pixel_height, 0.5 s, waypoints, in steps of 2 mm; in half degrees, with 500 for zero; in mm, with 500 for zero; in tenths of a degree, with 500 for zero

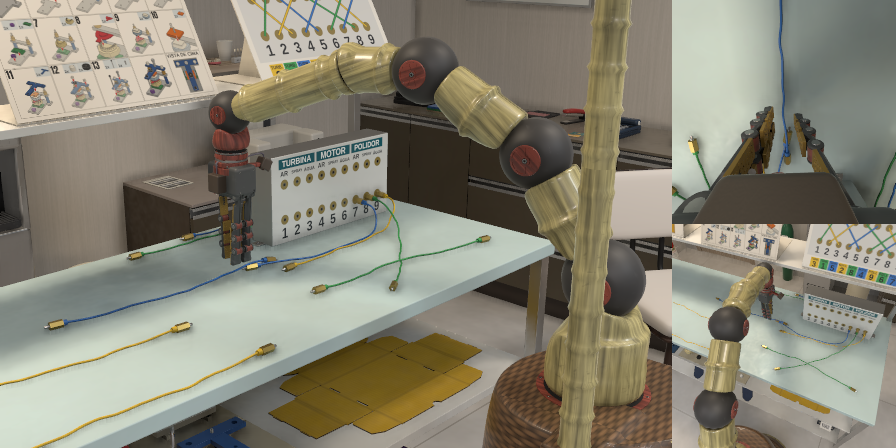R -201 592 1679, -1 100 0, -71 0 70, 30. Base. Camera 1467, 0 30 95, 100 0 0

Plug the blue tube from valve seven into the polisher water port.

R230257431501489500500 B500500500
